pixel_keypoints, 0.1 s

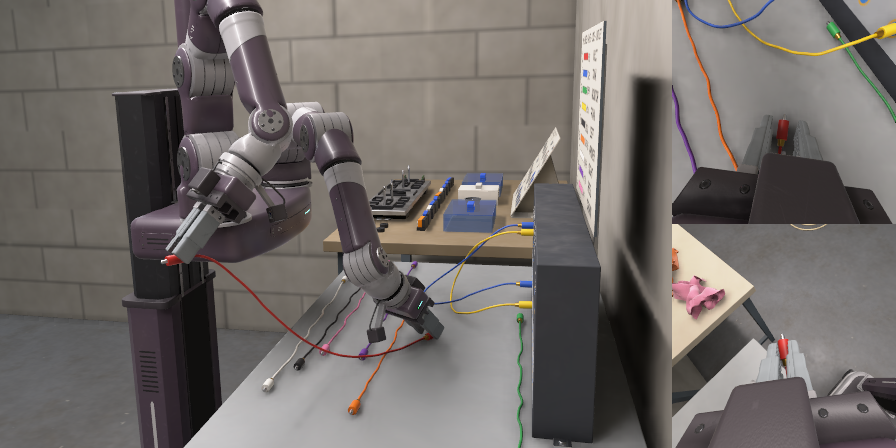R -219 37 1014, -54 80 -25, -60 -16 78, 11. L 175 195 1351, 56 57 60, 66 14 -74, 29. Base. Camera 510, -3 -98 -21

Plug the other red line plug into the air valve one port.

R394439500349540504343536496 L559610501601663501581654501
